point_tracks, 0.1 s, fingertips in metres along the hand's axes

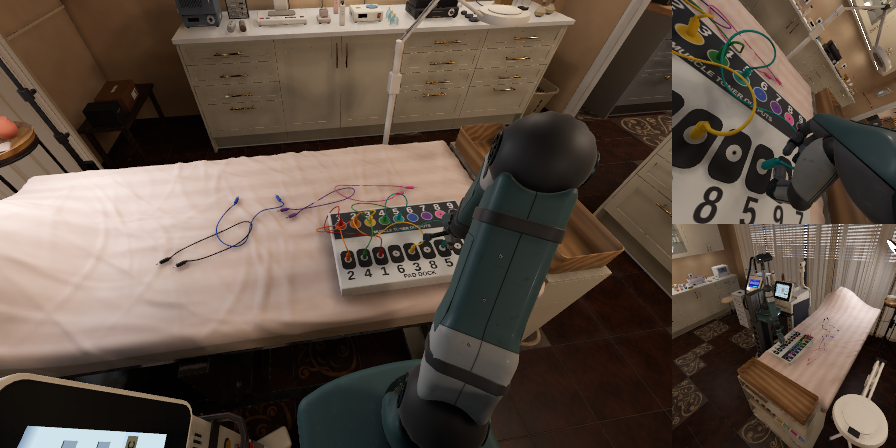R 340 52 899, 17 67 72, 17 -74 65, 9, tips 18 30 106, 18 64 108, 6 43 74. Base. Head -12 49. Camera 798, 0 -66 -75
0: (450.8, 212.7, 0.812)
1: (446.7, 243.8, 0.889)
2: (446.1, 236.3, 0.908)
3 thumb: (0.018, 0.030, 0.106)
4 index: (0.018, 0.064, 0.108)
5 middle: (0.006, 0.043, 0.074)
base: (0.000, 0.000, 0.000)
head: (-0.214, 0.854)

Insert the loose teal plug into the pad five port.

0: (454.6, 212.7, 0.809)
1: (445.8, 243.7, 0.889)
2: (446.3, 236.5, 0.906)
4 index: (0.017, 0.065, 0.108)
